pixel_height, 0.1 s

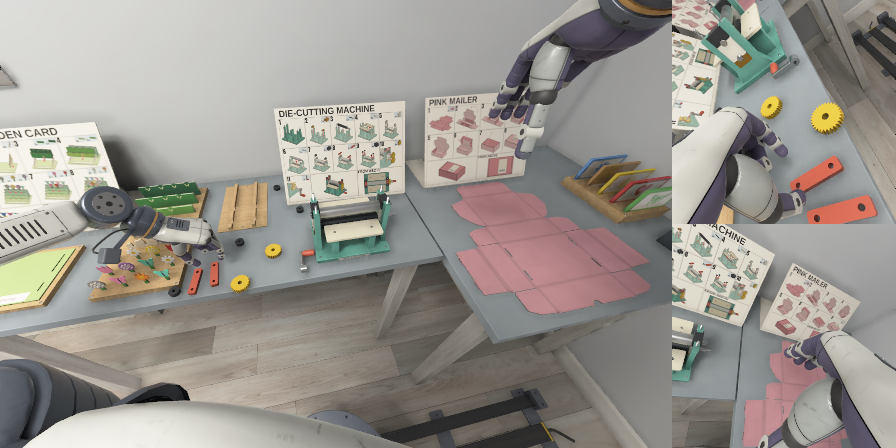R 232 136 308, 0 100 0, 23 0 97, 96, tips 15 -12 123, 21 106 124, 4 106 125, -13 107 122, -28 104 102. L -320 486 341, 2 100 1, -95 2 -31, 25, tips 15 -19 124, 15 -74 125, 7 -44 74, -10 -40 66, -21 -39 59. Base. Camera 541, 0 72 69, 100 0 0

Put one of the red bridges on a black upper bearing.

R510126405 L207259054500500500499t500500500i500500500m500500500r500500500l500500500 B500500500
